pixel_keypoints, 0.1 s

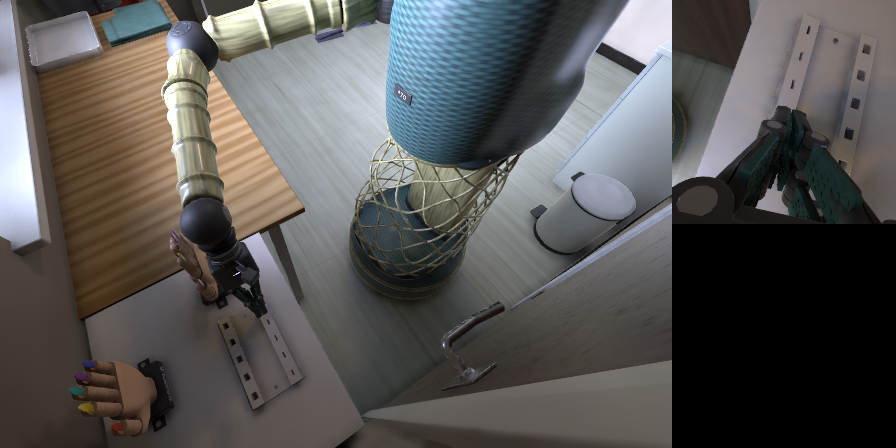R -175 178 703, 26 79 56, -84 47 -27, 1. Base. Camera 759, -2 -52 -86

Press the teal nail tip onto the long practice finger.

R390547443419606448413611450 B500500500
